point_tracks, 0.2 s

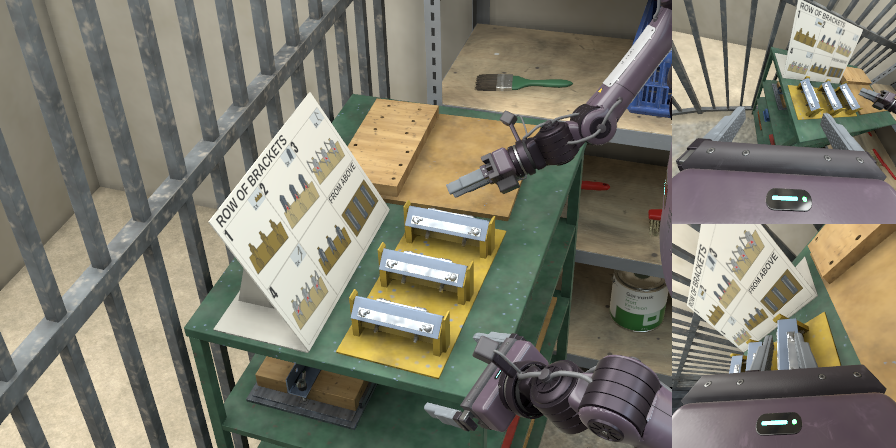R 232 -67 1872, -87 40 27, 35 13 93, 30. L 166 203 1306, -49 1 87, 59 -73 34, 110. Base. Camera 1238, -9 -78 -62
0: (512.7, 162.1, 1.839)
1: (452.1, 186.0, 1.848)
2: (458.1, 190.1, 1.895)
10: (516.7, 385.9, 1.202)
11: (484.5, 336.9, 1.329)
12: (431.8, 412.7, 1.284)
base: (0.000, 0.000, 0.000)

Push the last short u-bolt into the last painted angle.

0: (520.0, 141.0, 1.817)
1: (456.3, 163.5, 1.807)
2: (466.9, 171.8, 1.891)
10: (516.8, 386.1, 1.201)
11: (484.6, 337.0, 1.328)
12: (432.0, 412.9, 1.284)
